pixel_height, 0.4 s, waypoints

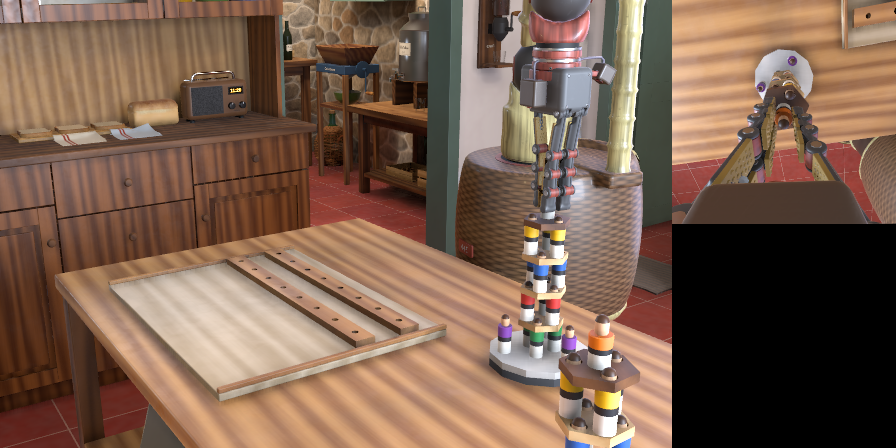R 295 278 1091, 0 100 0, -42 0 91, 18. Base. Camera 537, 0 28 96, 100 2 0

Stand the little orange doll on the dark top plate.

R548195258500500500510 B500500500
